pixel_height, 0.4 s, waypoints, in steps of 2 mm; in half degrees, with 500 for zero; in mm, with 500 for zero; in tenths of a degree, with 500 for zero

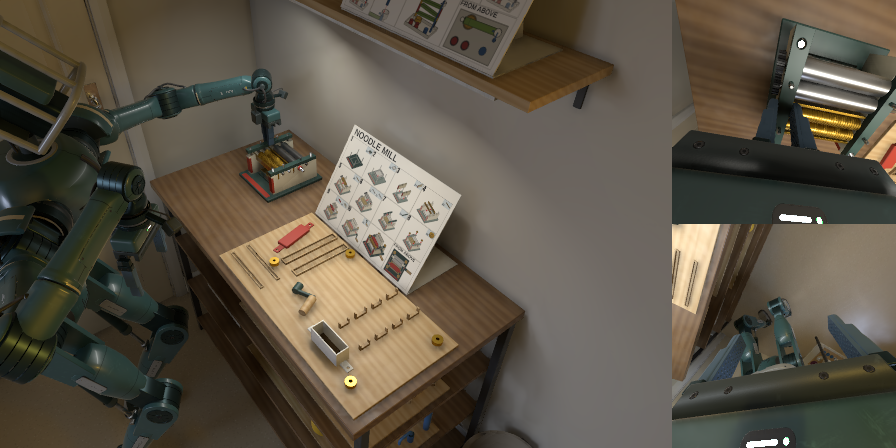R -368 740 727, -1 100 0, -13 0 -99, 110. L -227 939 1514, 1 100 -1, 59 -1 -80, 18. Base. Camera 1854, 0 65 76, 100 0 0

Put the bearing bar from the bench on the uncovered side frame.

R148266557 L268141453500500500482 B500500500
